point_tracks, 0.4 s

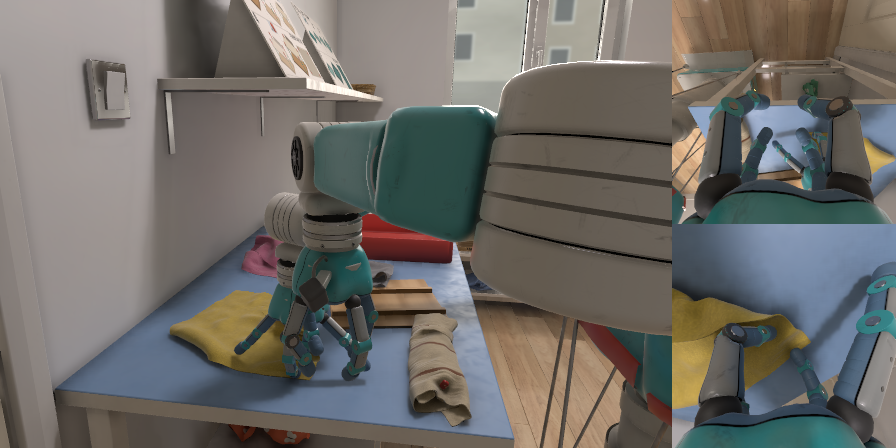R -52 201 675, -1 97 24, -24 23 -94, 26, tips 0 -20 121, 95 0 109, 0 19 121, -94 0 111. L -4 143 504, 0 97 24, -82 13 -56, 44, tips 0 29 123, 29 0 123, 0 -29 123, -29 0 123. Base. Camera 371, 0 -97 -24
0: (298.0, 284.4, 0.646)
1: (303.7, 354.5, 0.697)
2: (293.8, 370.7, 0.654)
3: (0.000, -0.020, 0.121)
4: (0.095, 0.000, 0.109)
5: (0.000, 0.019, 0.121)
6: (-0.094, 0.000, 0.111)
10: (331.4, 248.7, 0.475)
11: (305.9, 364.4, 0.486)
12: (355.1, 346.9, 0.521)
13: (0.000, 0.029, 0.123)
14: (0.029, 0.000, 0.123)
15: (0.000, -0.029, 0.123)
16: (-0.029, 0.000, 0.123)
base: (0.000, 0.000, 0.000)

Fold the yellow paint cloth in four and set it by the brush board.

0: (297.2, 291.2, 0.650)
1: (300.6, 365.2, 0.688)
2: (296.2, 372.5, 0.669)
3: (0.000, -0.001, 0.112)
4: (0.087, 0.000, 0.116)
5: (0.000, -0.007, 0.107)
6: (-0.086, 0.000, 0.116)
10: (330.3, 248.9, 0.475)
11: (304.9, 364.6, 0.486)
12: (354.2, 347.1, 0.521)
14: (0.030, 0.000, 0.123)
15: (0.000, -0.028, 0.123)
16: (-0.030, 0.000, 0.123)
